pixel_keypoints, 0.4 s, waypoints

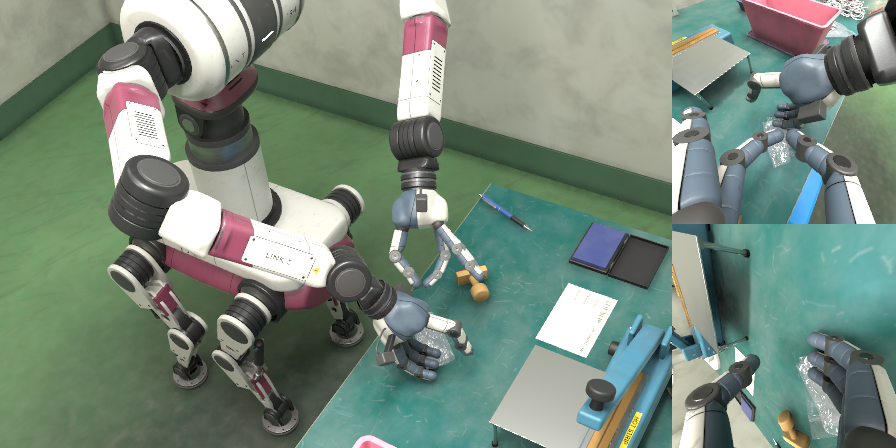R 181 214 1522, 71 59 38, -67 40 63, 55, tips 0 -37 145, 23 35 147, 0 35 147, -23 35 147. L 142 90 1534, 3 99 -11, -99 4 13, 1, tips 0 11 144, 23 -92 138, 0 -8 146, -23 -94 136. Camera 1268, -12 -71 -69

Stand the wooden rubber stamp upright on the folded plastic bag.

R558633500625684501593703499t500500500i500500500m500500500r500500500 L591448513579556523619549523t500525500i500489491m500473501r500492493
